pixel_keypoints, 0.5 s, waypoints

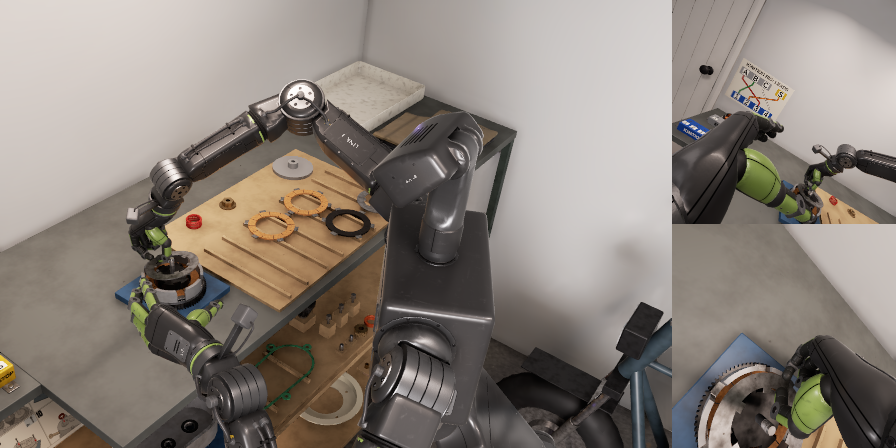R -376 79 1625, 19 86 47, -85 -10 53, 3, tips 18 33 107, 18 58 108, 6 44 69, -10 41 61, -22 40 55. L -240 112 1192, -7 -38 92, 95 26 18, 96, tips 15 12 123, 21 -106 124, 4 -106 125, -13 -107 122, -28 -104 102. Base. Camera 1107, 9 -81 -58

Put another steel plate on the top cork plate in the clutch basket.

R304481499327556499317553501t500499500i500502500m500501500r500500500l501500500 L335665501 B500501500
